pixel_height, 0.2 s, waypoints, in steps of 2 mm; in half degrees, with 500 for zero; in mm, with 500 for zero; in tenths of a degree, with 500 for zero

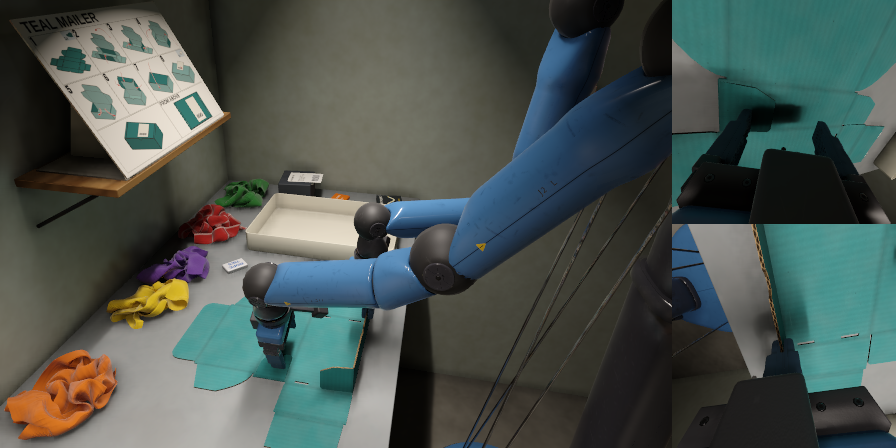R 76 671 821, 0 100 0, -98 0 20, 3. L -103 692 741, 7 93 36, 17 -37 91, 80. Base. Camera 1548, 0 48 87, 100 -1 0

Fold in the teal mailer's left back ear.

R367310438499499499498 L282335438500500500500 B500500500
